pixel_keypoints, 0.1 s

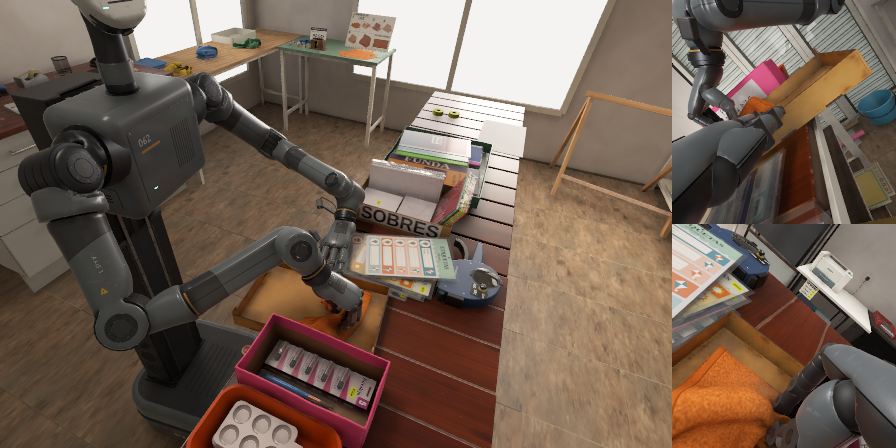R 18 210 843, -4 77 63, 95 23 -22, 3, tips 18 33 123, 24 54 126, 6 52 126, -13 48 121. L -14 124 1033, -10 94 32, 19 -30 94, 28, tips 58 -103 74, 33 -143 96, 6 -153 102, -22 -144 97. Base. Camera 1662, 4 -78 -63

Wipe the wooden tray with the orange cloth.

R529589493521640493528643495t503533485i498475488m500487493r500500500 L499508506496562503493570517t500500500i499507508m500500500r501506506 B500500500
